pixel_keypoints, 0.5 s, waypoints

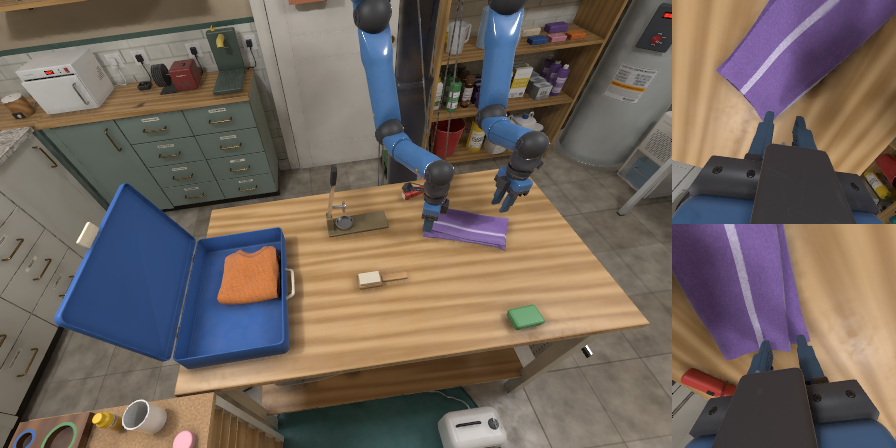R 310 -2 1032, 10 62 78, -34 76 -56, 36. L 536 -63 1004, 0 68 73, -30 -70 65, 29. Base. Camera 837, -8 -65 -75

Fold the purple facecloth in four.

R595466512591493511588511511 L678426500 B500500500
